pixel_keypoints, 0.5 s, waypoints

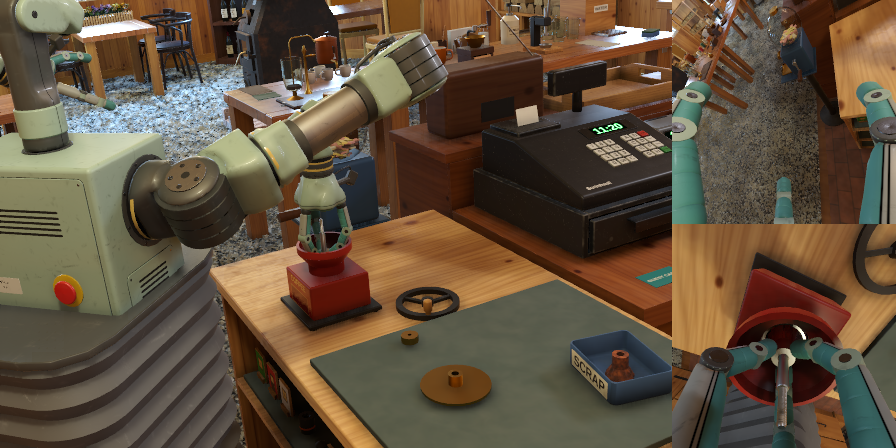R -21 47 1503, 8 93 37, 31 33 -89, 17, tips 0 -17 146, 13 8 146, -15 9 146. L -483 -245 1543, 60 17 78, 73 29 -62, 142, tips 0 82 147, 71 -41 147, -71 -41 147. Base. Camera 1590, -10 -93 -36

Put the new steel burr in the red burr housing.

R481435497484520498491532495t500498500i502501500m498501500 L194280500 B500500500
